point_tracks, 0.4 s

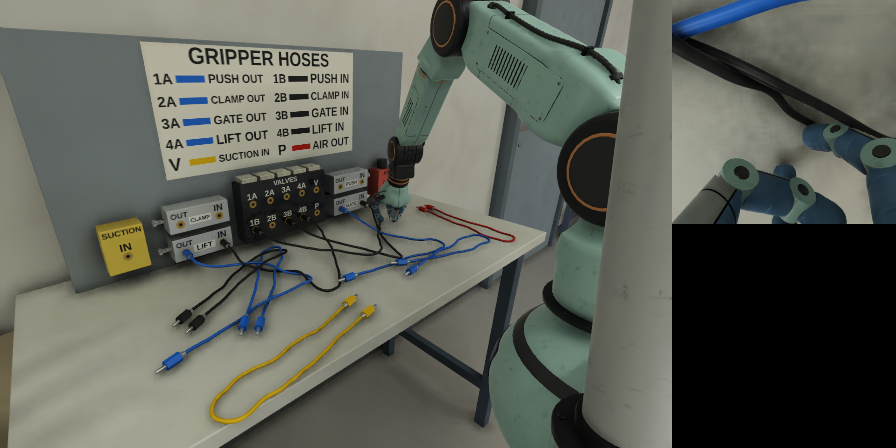R 162 -10 1084, -6 72 69, -9 -69 72, 33, tips 0 28 102, 19 13 147, -19 12 147. Base. Camera 413, -1 -93 -37
0: (394.8, 189.1, 1.001)
1: (389.4, 225.9, 1.065)
2: (386.1, 214.0, 1.103)
3: (0.000, 0.028, 0.102)
4: (0.019, 0.013, 0.147)
5: (-0.019, 0.012, 0.147)
base: (0.000, 0.000, 0.000)

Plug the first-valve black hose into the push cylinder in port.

0: (394.7, 189.8, 1.002)
1: (389.4, 226.5, 1.066)
2: (386.0, 214.7, 1.104)
3: (0.000, 0.028, 0.101)
4: (0.019, 0.012, 0.147)
5: (-0.020, 0.012, 0.147)
